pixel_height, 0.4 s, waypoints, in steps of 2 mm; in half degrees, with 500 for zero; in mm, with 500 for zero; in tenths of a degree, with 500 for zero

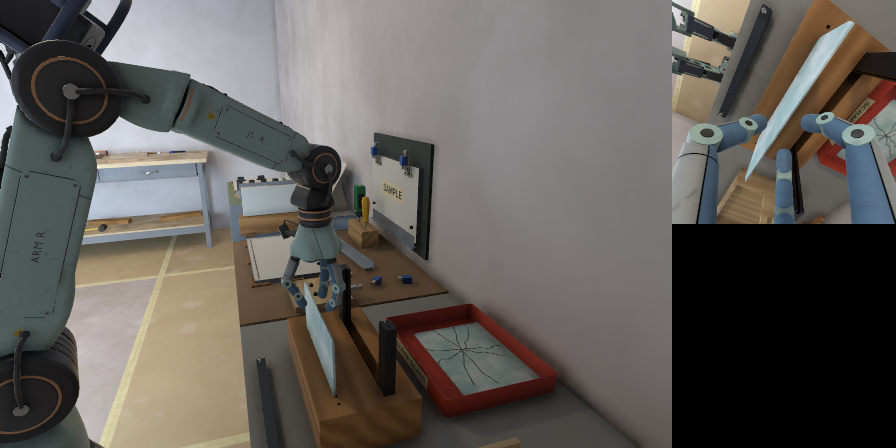R -42 359 670, 0 100 0, 96 0 28, 42, tips 0 -29 146, 25 15 146, -25 15 146. Base. Camera 1374, -1 30 95, 100 2 0

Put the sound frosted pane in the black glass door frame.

R318316487501500501492t500504500i497498500m503498500
